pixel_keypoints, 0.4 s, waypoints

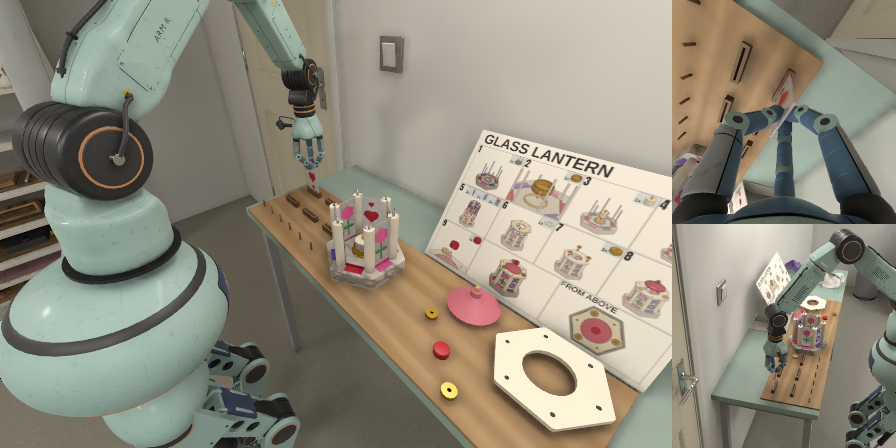R -75 -182 956, 7 81 58, 82 -38 43, 0, tips 0 -9 146, 5 4 146, -5 4 145. Base. Camera 513, -7 -81 -58

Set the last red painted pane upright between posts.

R467311436465379434479373448t500524484i472482474m527483475 B500500500
